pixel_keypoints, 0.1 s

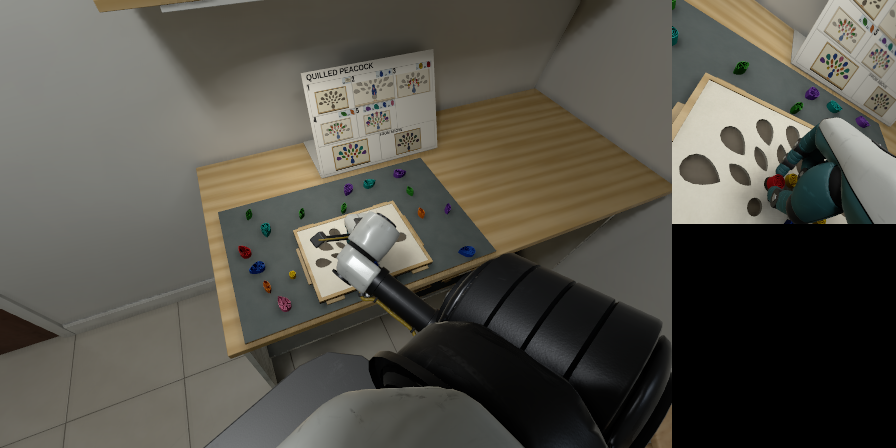R 42 57 783, -1 60 80, -11 -79 60, 4, tips 15 33 124, 16 60 126, 7 44 69, -10 41 61, -22 40 55. Base. Head -40 52. Camera 700, 1 -60 -80

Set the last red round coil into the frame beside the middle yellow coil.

R518489503516537506515529500t500505499i501494498m500500500r500500501l500499500 B500500500
